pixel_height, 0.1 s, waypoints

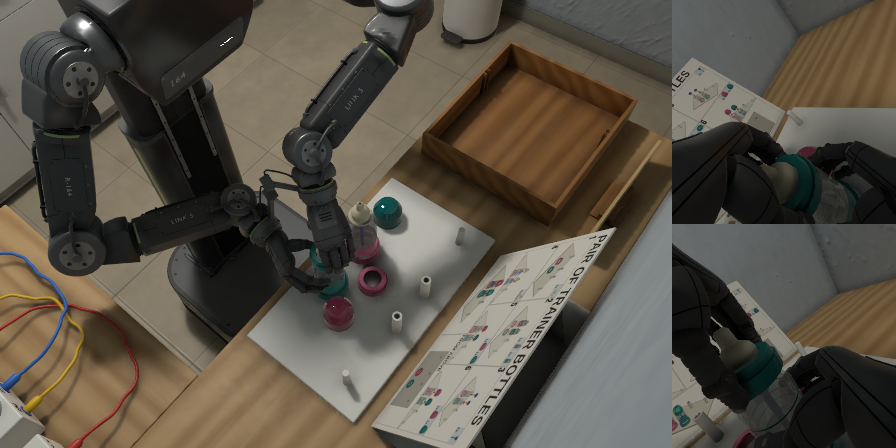R -83 988 514, 94 34 -7, -8 0 -100, 51, tips 13 8 105, 18 71 105, 4 72 105, -10 71 102, -23 67 92. L -79 936 513, 0 100 1, -30 -1 95, 53, tips 13 -7 105, 17 -72 105, 3 -72 105, -10 -66 102, -23 -68 92. Base. Camera 1074, -5 85 52, 100 6 0

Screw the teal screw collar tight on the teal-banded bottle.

R325265085500500500485t503541487i500475495m500486497r500493500l500500500 L325252137500582500486t500482498i500511499m500505499r500500500l500500500 B500500500
